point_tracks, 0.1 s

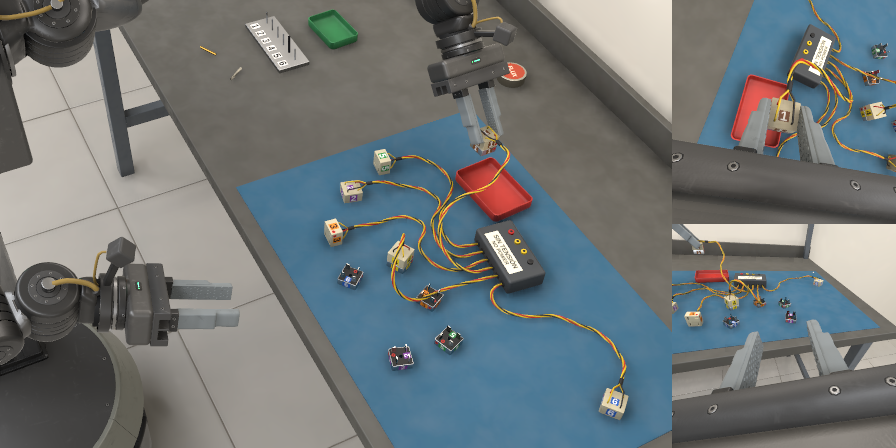R -135 98 1144, 95 4 30, 25 48 -84, 48. L 224 -137 1399, 29 94 15, -84 33 -43, 28. Camera 1061, 4 -67 -75
0: (124.2, 302.1, 1.107)
1: (220.3, 288.3, 1.172)
2: (228.6, 319.1, 1.115)
10: (462.8, 53.5, 1.381)
11: (472.1, 136.1, 1.388)
12: (497.0, 126.8, 1.409)

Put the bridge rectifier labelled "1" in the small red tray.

0: (124.4, 302.4, 1.107)
1: (220.4, 288.5, 1.172)
2: (228.7, 319.3, 1.115)
10: (473.3, 75.5, 1.408)
11: (490.6, 153.6, 1.416)
12: (501.4, 149.7, 1.423)
